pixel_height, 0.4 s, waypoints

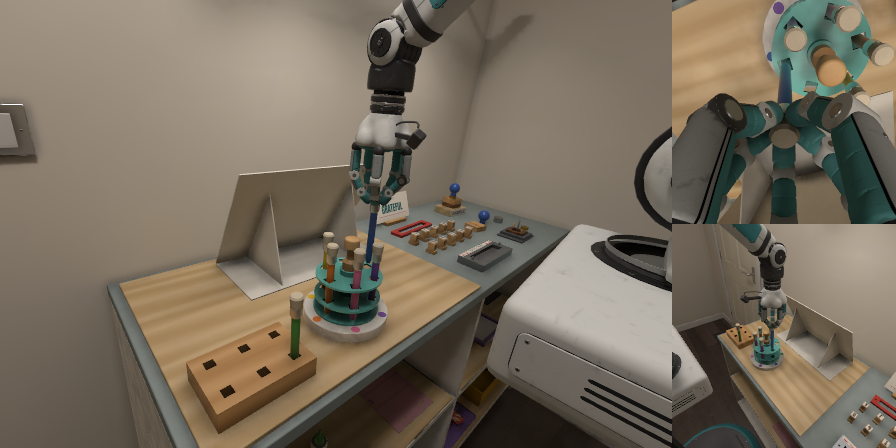R 89 161 594, 0 100 0, -85 0 53, 15, tips 0 -15 147, 15 -5 146, 10 12 147, -9 12 147, -14 -5 147. Base. Camera 420, 3 35 94, 100 -8 0

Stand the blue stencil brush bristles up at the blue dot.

R373210228502500500485t500510494i489504494m490488491r508488492l513505492 B500500500
